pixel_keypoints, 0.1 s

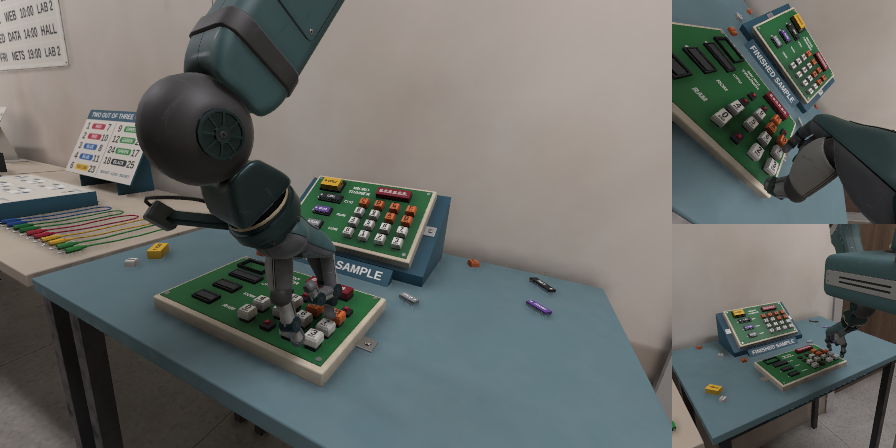R -28 111 374, 11 98 19, 53 -22 82, 27, tips 15 22 124, 14 83 126, 7 44 74. Base. Camera 272, 5 -96 -29

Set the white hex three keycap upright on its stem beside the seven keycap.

R469483469456650495483629475t500500500i501492500m500500500 B500500500
